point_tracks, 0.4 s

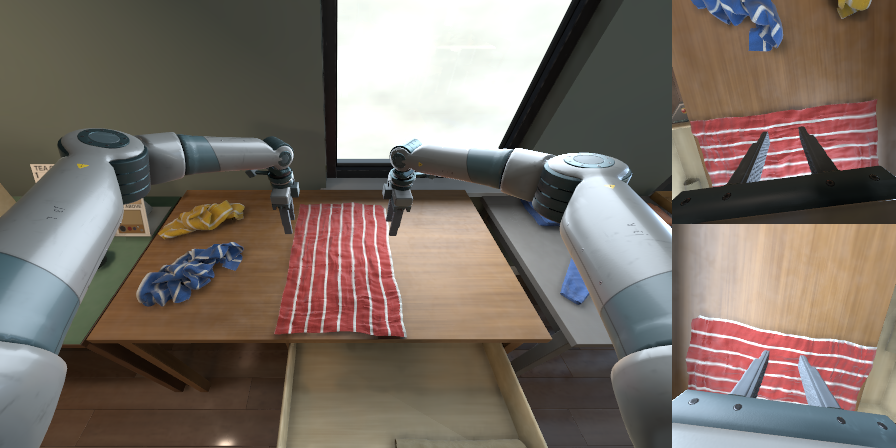R 184 4 833, 0 70 71, 0 71 -70, 54. L -154 -2 838, 0 70 71, 0 -71 70, 54. Base. Head 0 45. Camera 1568, 0 -70 -71
0: (396.8, 195.9, 0.748)
1: (388.8, 216.4, 0.859)
2: (392.3, 232.4, 0.807)
10: (283.3, 194.2, 0.753)
11: (290.1, 214.9, 0.864)
12: (287.2, 230.6, 0.812)
base: (0.000, 0.000, 0.000)
head: (0.001, 0.787)

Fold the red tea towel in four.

0: (394.3, 207.1, 0.780)
1: (386.8, 225.5, 0.892)
2: (390.1, 241.3, 0.840)
10: (285.5, 205.7, 0.785)
11: (291.8, 224.2, 0.897)
12: (289.1, 239.9, 0.844)
head: (0.001, 0.784)
